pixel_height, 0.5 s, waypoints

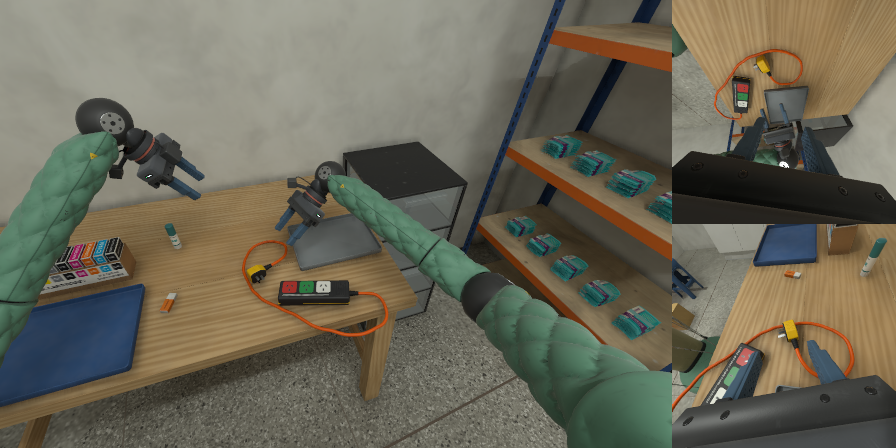R -144 597 664, -63 67 -40, -56 -3 83, 63. L -332 405 622, 48 84 27, -11 -25 96, 52. Camera 740, 0 64 76, 100 0 0

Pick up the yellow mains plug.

R271252072501487493500 L197185331495496499500
